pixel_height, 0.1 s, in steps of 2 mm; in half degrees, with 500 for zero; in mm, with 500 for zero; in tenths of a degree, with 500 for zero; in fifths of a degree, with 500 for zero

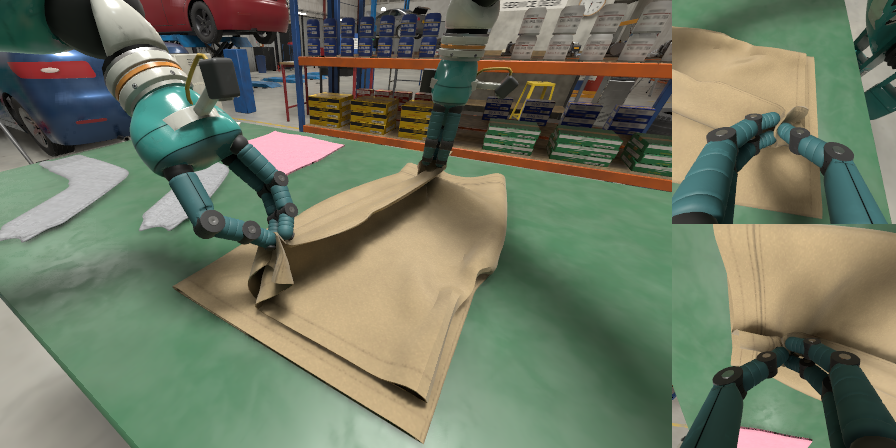R 174 160 445, -1 100 6, -34 5 -94, 0, tips 0 -3 143, 12 9 145, -12 6 146. L -68 153 203, 56 77 -31, -48 0 -87, 0, tips 0 2 142, 12 -12 146, -12 -15 145. Base. Head 0 34. Camera 1049, 0 56 83, 100 0 0

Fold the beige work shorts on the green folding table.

R434156444500500500500t500516491i500487494m500483492 L261237446495500493500t500485491i500518492m500515494 E501500
